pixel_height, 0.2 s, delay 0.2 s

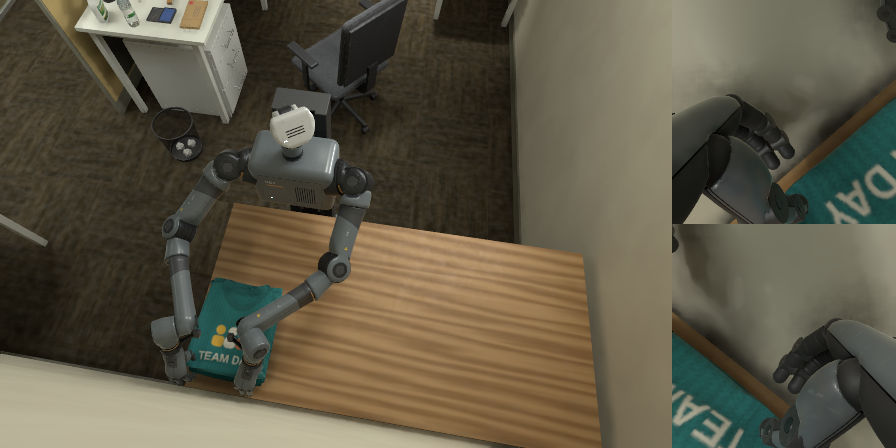R -496 1434 116, 9 99 8, -4 9 -100, 36, tips 17 21 124, 26 73 125, 6 73 124, -15 73 121. L -303 1436 88, -5 99 10, 32 -8 94, 36, tips 17 -21 123, 26 -73 124, 6 -73 124, -15 -73 121. Base. Camera 1557, 0 91 41, 100 0 0

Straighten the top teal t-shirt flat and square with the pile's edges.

R190362135502499500499t500500500i500500500m500500500r500499500 L246372133503500499499t500500500i500499500m500500500r500500500 B500500500
